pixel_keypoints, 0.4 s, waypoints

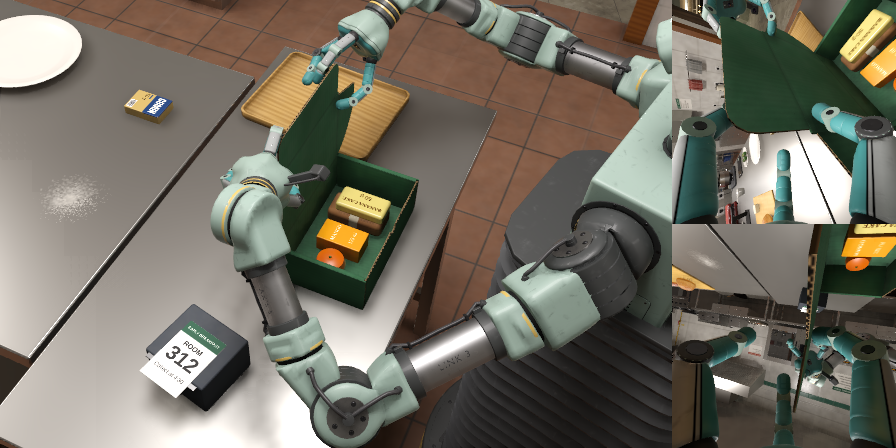R -21 -239 1344, -62 78 -6, 60 42 -68, 70, tips 0 -43 147, 37 21 146, -37 21 146. L -103 -95 1219, 5 -37 93, 71 67 23, 70, tips 0 43 146, 37 -22 146, -37 -22 146. Base. Camera 2019, 3 -64 -77

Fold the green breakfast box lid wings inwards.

R536219488471276473514323503t500500500i500500500m500500500 L437437500455441505438358495t500500500i500500500m500500500 B500500500
